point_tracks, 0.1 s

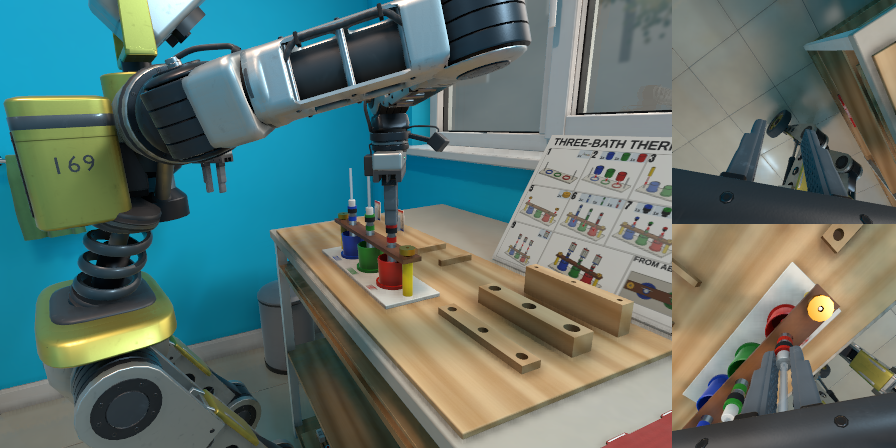R 101 -13 700, 6 96 27, -24 28 -93, 14. L -342 -102 1097, 5 96 26, 91 6 -41, 36. Base. Camera 325, -5 -96 -26
0: (389.2, 149.1, 0.667)
1: (391.5, 213.4, 0.716)
2: (389.6, 218.2, 0.684)
10: (209.3, 144.5, 1.065)
11: (222.9, 187.5, 1.086)
12: (207.6, 187.0, 1.109)
base: (0.000, 0.000, 0.000)

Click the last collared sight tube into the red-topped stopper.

0: (390.0, 155.9, 0.669)
1: (391.8, 220.2, 0.714)
2: (390.2, 224.3, 0.689)
10: (209.7, 144.5, 1.066)
11: (223.2, 187.5, 1.086)
12: (208.0, 187.0, 1.109)
